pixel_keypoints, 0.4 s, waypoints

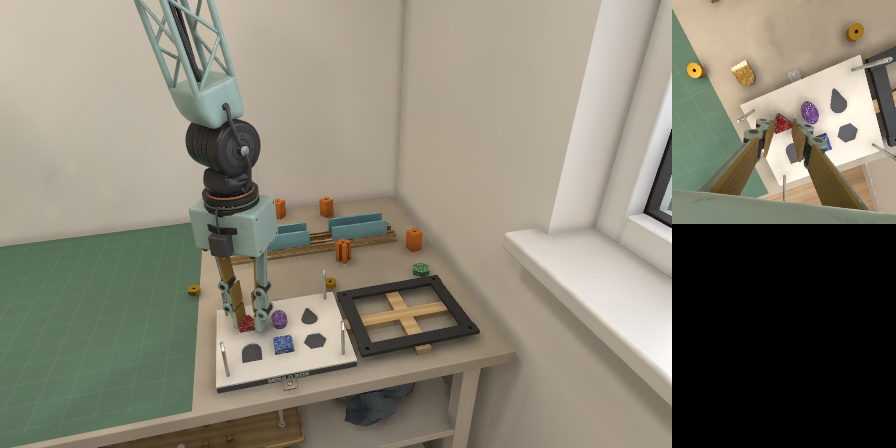R -164 173 851, 3 88 48, 95 12 -27, 33. Base. Camera 1404, -3 -87 -48

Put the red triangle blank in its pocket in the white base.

R405558502399632503429641500 B500500500
